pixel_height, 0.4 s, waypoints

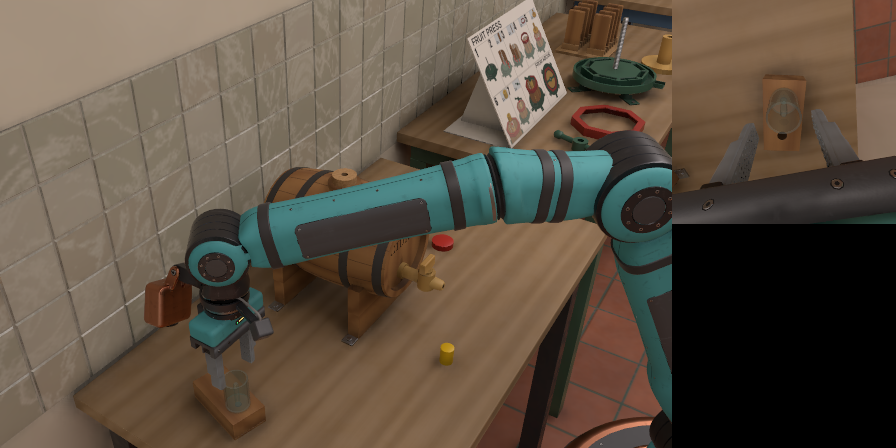R -161 780 773, 0 100 0, -56 0 -83, 57. Camera 898, 0 56 83, 100 1 0

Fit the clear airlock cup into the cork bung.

R235386074
